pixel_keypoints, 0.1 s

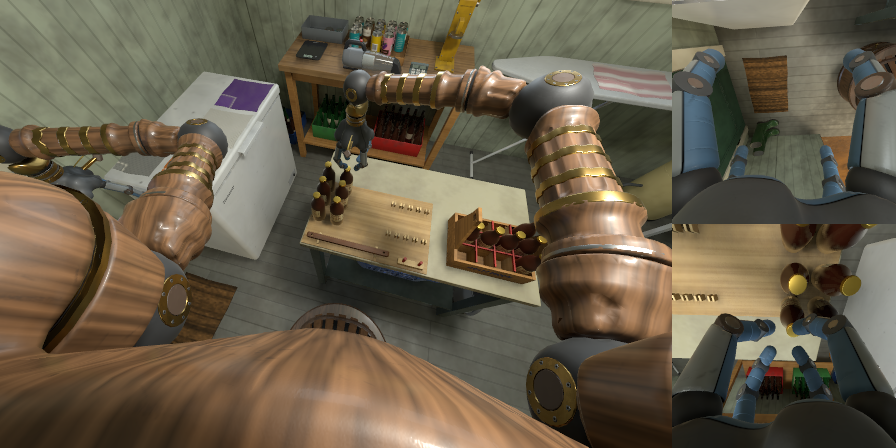R 62 -240 861, 0 47 88, -52 -76 40, 42, tips 0 -31 179, 30 0 179, 0 31 179, -31 0 179. L -738 -43 741, 0 46 89, 90 -39 21, 195, tips 0 110 179, 110 0 179, 0 -110 179, -110 0 179. Base. Camera 875, 0 -46 -89

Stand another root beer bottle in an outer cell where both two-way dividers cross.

R512372531513415530507402524t500500500i500500500m500500500r500500500 L240446501 B500500500
